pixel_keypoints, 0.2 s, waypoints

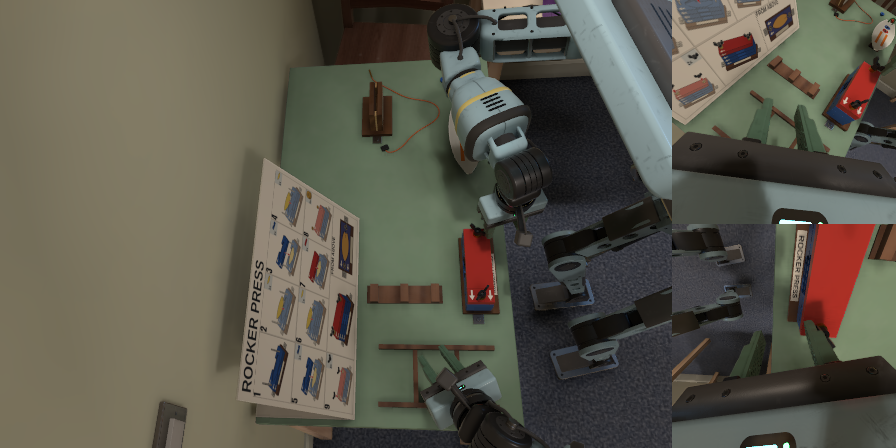R 333 7 1064, 13 43 89, -96 29 0, 51. L 171 233 927, -26 -37 89, 89 -44 8, 29. Base. Camera 1093, -12 -42 -90

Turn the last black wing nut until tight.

R664475495672507496639524495 L630768500 B500500500
